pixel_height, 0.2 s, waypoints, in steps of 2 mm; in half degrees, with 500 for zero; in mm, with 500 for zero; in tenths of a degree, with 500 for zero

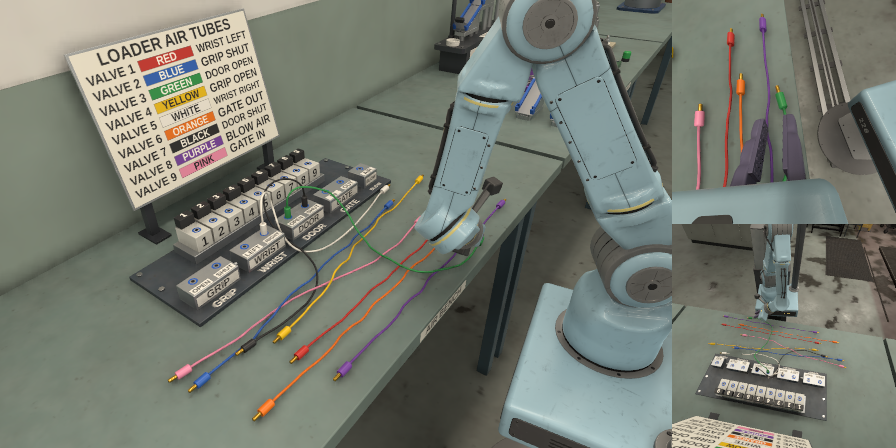R 251 571 776, 47 61 64, 81 0 -59, 19. Base. Camera 1472, -2 57 82, 100 3 0

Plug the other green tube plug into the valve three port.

R477233450499506501506 B500500500
